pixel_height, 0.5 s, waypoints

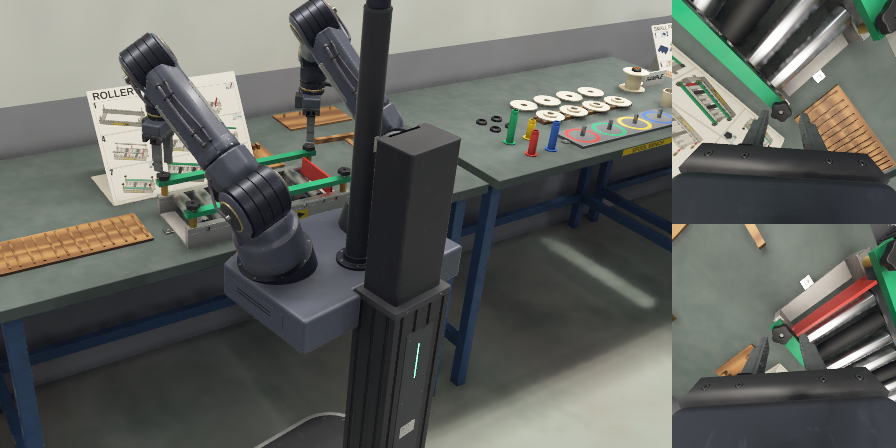R -20 830 1964, 0 100 0, 0 0 -100, 43. L -378 833 1736, 0 100 0, -27 0 -96, 43. Base. Camera 981, 3 49 87, 100 -6 0

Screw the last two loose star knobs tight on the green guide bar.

R318120198500408500500 L169154187499409500500 B500500500
